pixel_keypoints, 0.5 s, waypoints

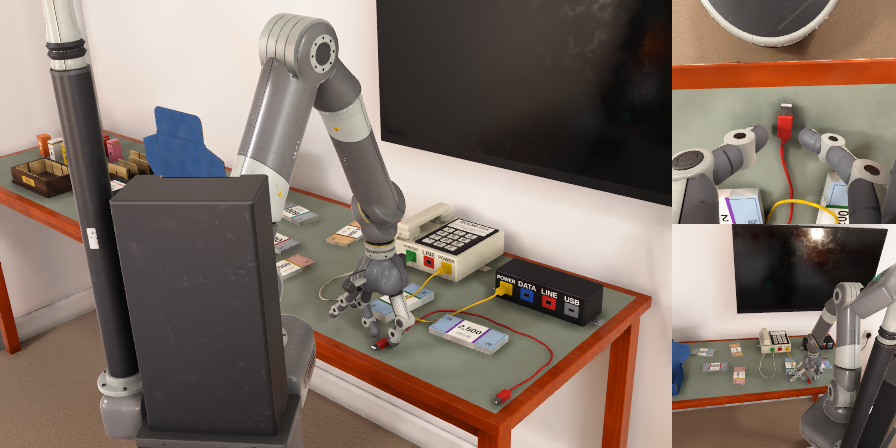R 98 218 1679, 6 92 38, -66 -25 71, 30, tips 0 -28 175, 30 122 159, 0 25 178, -30 122 159. Base. Camera 905, -5 -92 -40

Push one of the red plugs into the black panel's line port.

R544588503556673502537658504t500500501i500503497m500500500r500504496
